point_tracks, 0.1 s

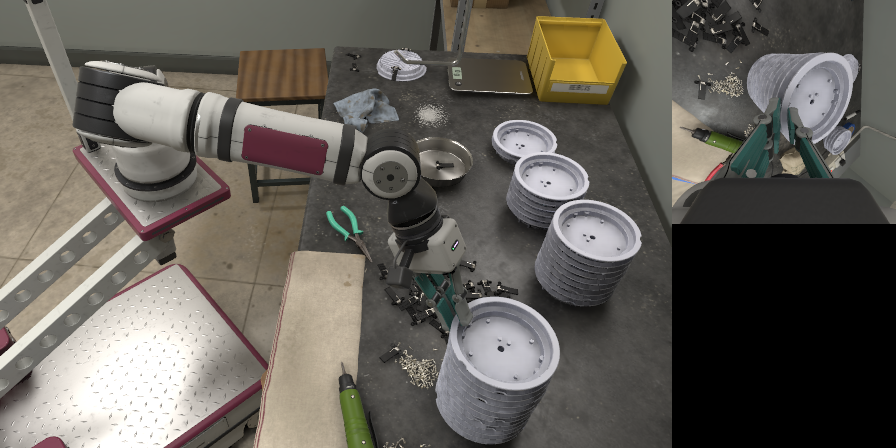R 169 123 792, 42 80 43, 73 -1 -69, 9. Camera 855, 0 -69 -72
0: (425.9, 244.1, 0.740)
1: (447.0, 310.3, 0.802)
2: (465.0, 312.4, 0.782)

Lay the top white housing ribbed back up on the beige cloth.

0: (427.0, 236.8, 0.731)
1: (451.2, 304.7, 0.790)
2: (463.9, 306.0, 0.776)
